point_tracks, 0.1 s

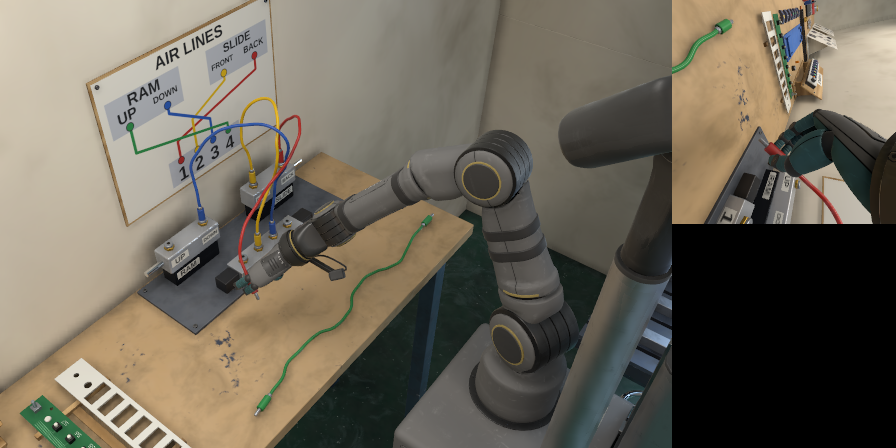R -153 110 1268, -41 31 86, -76 40 -51, 8, tips 13 29 104, 18 50 105, 4 50 105. Base. Camera 1900, 0 -73 -68
0: (273.4, 266.7, 1.165)
1: (257.8, 279.7, 1.275)
2: (245.1, 286.6, 1.261)
3: (0.013, 0.029, 0.104)
4: (0.018, 0.050, 0.105)
5: (0.004, 0.050, 0.105)
base: (0.000, 0.000, 0.000)

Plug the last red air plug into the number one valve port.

0: (283.7, 270.4, 1.188)
1: (257.3, 267.1, 1.294)
2: (248.6, 272.0, 1.284)
3: (0.015, 0.048, 0.097)
4: (0.017, 0.038, 0.100)
5: (0.004, 0.043, 0.102)
